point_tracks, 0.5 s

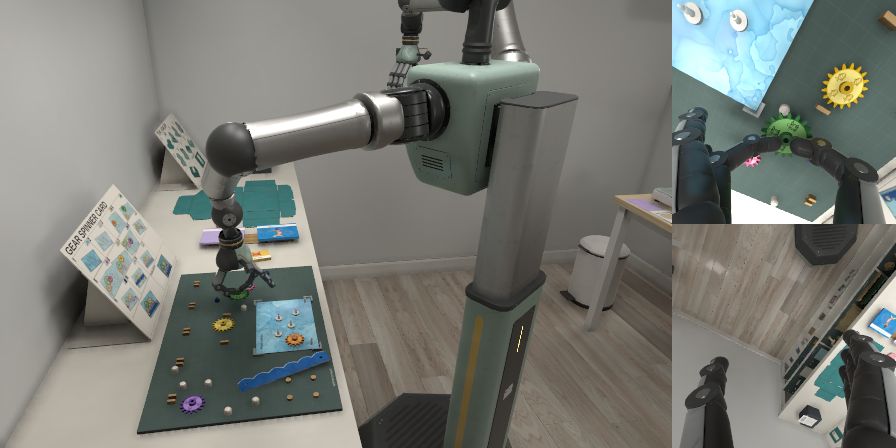R 261 -504 1685, -1 91 42, -72 28 -63, 126, tips 0 -75 145, 23 74 147, 0 74 147, -23 74 147. L -261 182 1229, 2 89 45, -82 28 -50, 8, tips 0 15 129, 23 -88 140, 0 -10 131, -23 -91 139. Base. Camera 744, 1 -91 -42
0: (408.6, 51.4, 1.635)
1: (418.1, 84.2, 1.731)
2: (393.2, 88.0, 1.639)
3: (0.000, -0.075, 0.145)
4: (0.023, 0.074, 0.147)
5: (0.000, 0.074, 0.147)
6: (-0.023, 0.074, 0.147)
10: (232.0, 252.5, 1.175)
11: (232.9, 292.8, 1.222)
12: (242.5, 289.2, 1.236)
13: (0.000, 0.015, 0.129)
14: (0.023, -0.088, 0.140)
15: (0.000, -0.010, 0.131)
16: (-0.023, -0.091, 0.139)
base: (0.000, 0.000, 0.000)

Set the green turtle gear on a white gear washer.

0: (408.5, 51.4, 1.635)
1: (418.1, 84.3, 1.731)
2: (393.1, 88.1, 1.640)
10: (260.6, 271.0, 1.096)
11: (262.1, 312.8, 1.145)
12: (269.9, 310.9, 1.151)
13: (0.000, 0.012, 0.128)
14: (0.023, -0.083, 0.143)
15: (0.000, -0.004, 0.128)
16: (-0.023, -0.092, 0.138)
